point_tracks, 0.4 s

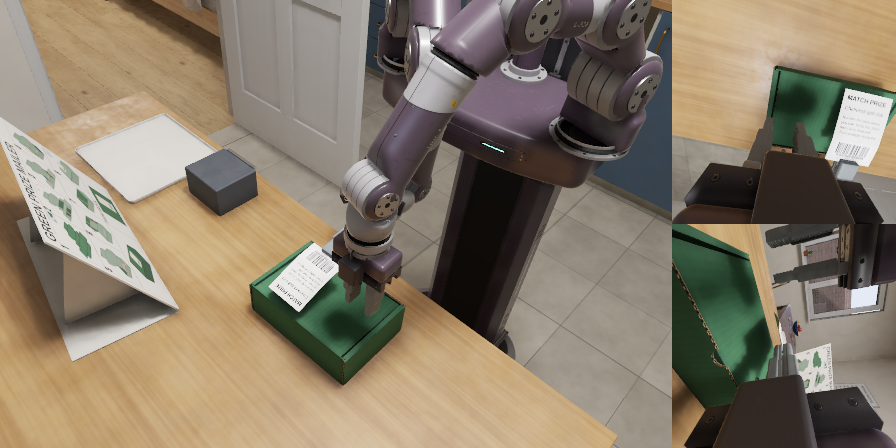R -7 49 931, -69 58 -44, -7 -66 -75, 0. L 42 119 841, -2 73 68, -74 -47 48, 30. Base. Camera 1617, 3 -73 -68
0: (375.6, 212.2, 0.984)
1: (331.4, 254.6, 0.938)
2: (330.6, 247.4, 0.923)
10: (366.6, 244.8, 0.759)
11: (349.9, 289.8, 0.853)
12: (373.9, 306.7, 0.829)
base: (0.000, 0.000, 0.000)

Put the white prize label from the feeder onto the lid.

0: (382.8, 227.6, 1.005)
1: (340.2, 270.1, 0.959)
2: (339.5, 263.5, 0.944)
10: (366.6, 245.0, 0.759)
11: (349.8, 290.1, 0.852)
12: (373.9, 307.0, 0.829)
